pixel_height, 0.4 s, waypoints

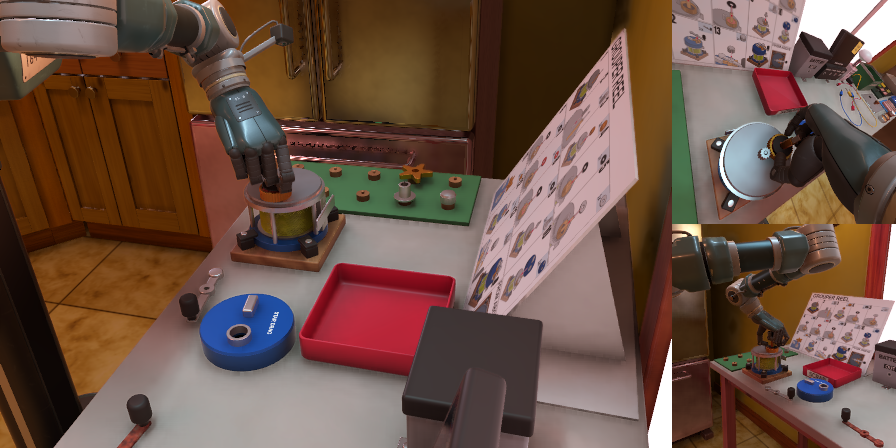R -111 444 833, 8 100 5, 47 0 -88, 18, tips 17 23 107, 17 68 109, 6 45 64, -10 42 57, -22 41 52. Base. Camera 554, -3 52 85, 100 6 0

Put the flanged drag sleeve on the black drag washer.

R274168138500500500505t499498500i499504499m500499505r500500503l501500501 B500500500
